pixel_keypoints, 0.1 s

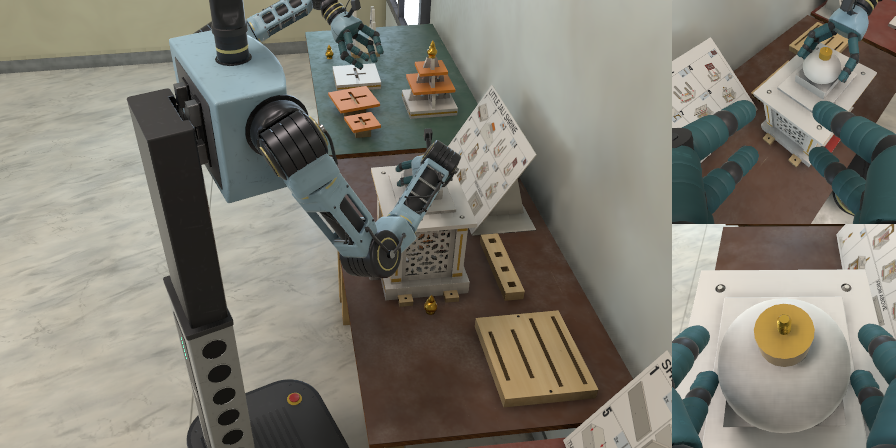R 217 -125 1662, -5 6 100, 99 -9 5, 99, tips 19 -58 131, 19 58 131, -19 58 131, -19 -58 131. L 87 -439 1745, 60 79 -11, -70 45 -55, 37, tips 19 27 131, 19 -27 131, -19 -27 131, -19 27 131. Base. Camera 1198, -3 -79 -62

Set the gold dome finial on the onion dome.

R594403492564418492607412492t500499500i500500500m500500500r500500500 L505199500523256499540244501i500500500m500500500r500501500 B500500500
